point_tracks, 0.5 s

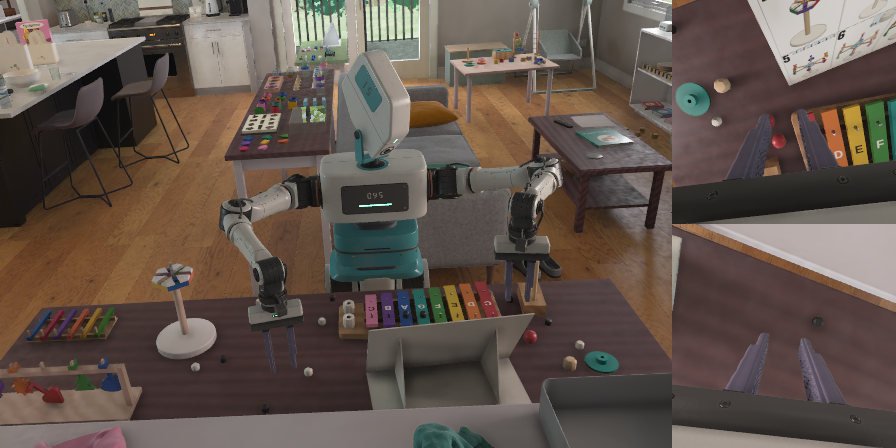R -133 355 1505, 10 94 33, -98 15 -14, 41. L 474 186 1557, 7 89 44, -98 -1 18, 37. Base. Camera 1830, -7 -89 -45
0: (276.0, 321.6, 1.466)
1: (294.3, 361.6, 1.509)
2: (270.3, 366.0, 1.501)
10: (519.8, 254.4, 1.504)
11: (505.5, 294.0, 1.562)
12: (528.0, 294.7, 1.552)
base: (0.000, 0.000, 0.000)

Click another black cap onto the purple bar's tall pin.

0: (255.3, 349.1, 1.454)
1: (274.0, 388.9, 1.496)
2: (249.6, 393.3, 1.488)
10: (519.8, 254.4, 1.504)
11: (505.5, 294.1, 1.562)
12: (528.0, 294.8, 1.552)
